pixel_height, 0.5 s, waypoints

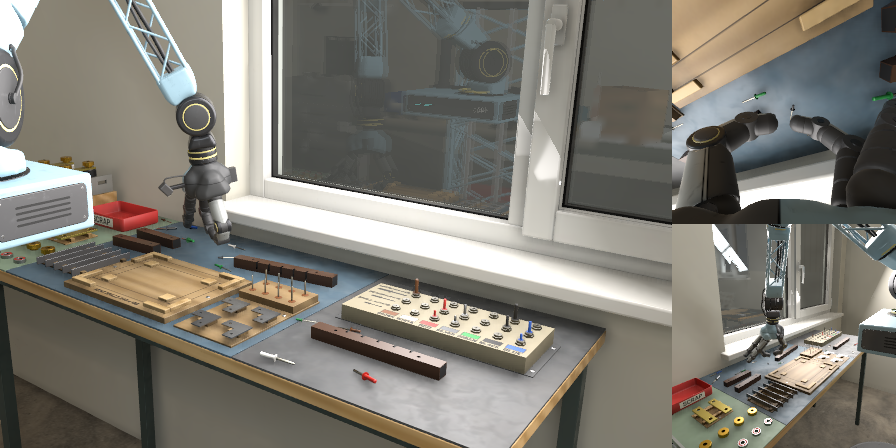R -248 458 1455, 13 99 6, -45 0 89, 14, tips 0 -20 158, 30 125 157, 0 17 161, -30 125 157. Camera 509, 1 27 96, 100 -2 0

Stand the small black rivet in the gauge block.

R218245034499501522501t500500500i500500500m500500500r500500500
